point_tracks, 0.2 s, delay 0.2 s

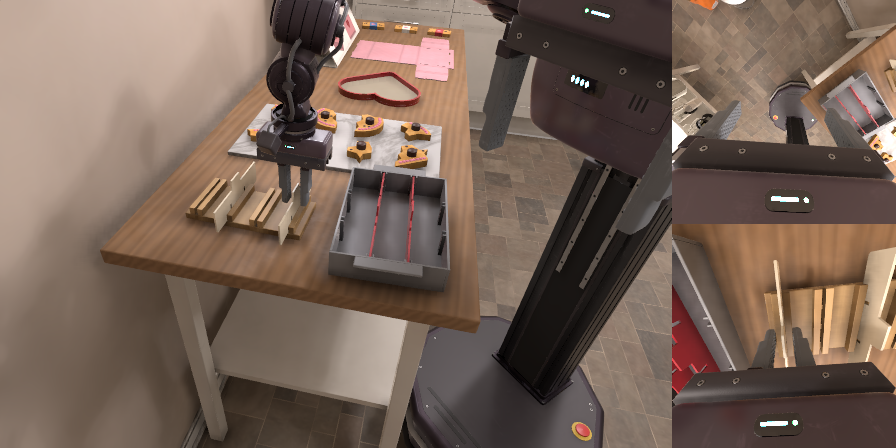R -69 -48 756, -4 78 63, -97 -19 17, 22. L 160 -40 322, -4 78 63, -53 -55 65, 110. Base. Camera 493, 4 -78 -63
0: (293.7, 130.8, 0.681)
1: (306.4, 197.1, 0.753)
2: (283.1, 192.6, 0.760)
10: (632.7, -18.2, 0.246)
11: (488.8, 130.2, 0.364)
12: (644.6, 215.6, 0.279)
base: (0.000, 0.000, 0.000)

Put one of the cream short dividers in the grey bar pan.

0: (293.8, 130.8, 0.681)
1: (300.3, 195.9, 0.754)
2: (289.2, 193.8, 0.758)
10: (632.6, -18.2, 0.247)
11: (488.7, 130.1, 0.364)
12: (644.3, 215.4, 0.280)
